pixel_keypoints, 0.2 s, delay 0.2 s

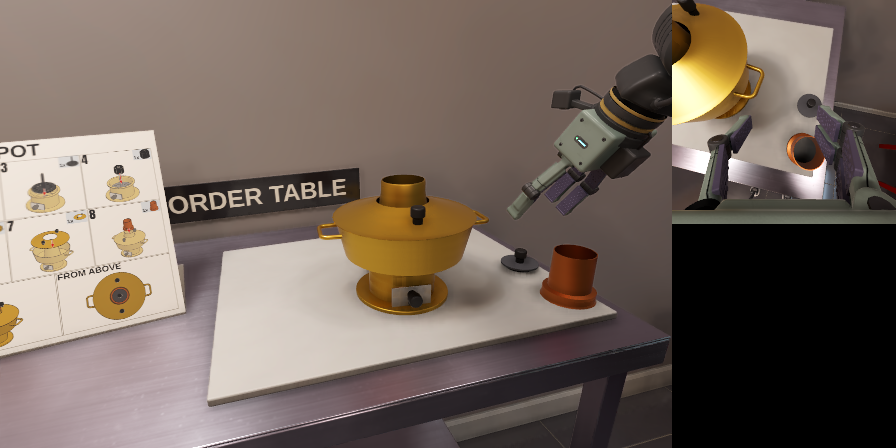R 297 -30 542, -21 61 77, 90 -18 39, 80. Camera 333, -5 -94 -34

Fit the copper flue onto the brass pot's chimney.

R808413436712509482776497438
